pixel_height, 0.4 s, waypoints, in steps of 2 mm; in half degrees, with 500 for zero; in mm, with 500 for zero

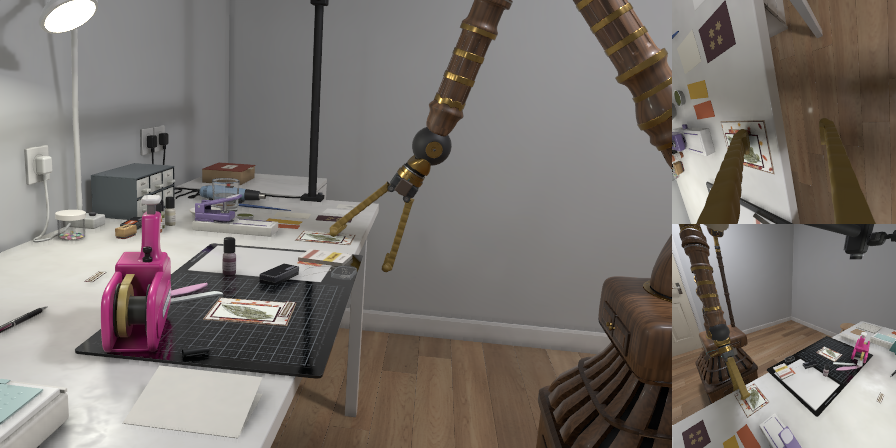R 83 436 1616, -50 86 9, 85 50 -15, 140. Camera 1160, 1 22 97, 100 -5 0

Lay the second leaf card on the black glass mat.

R370249361500500499500
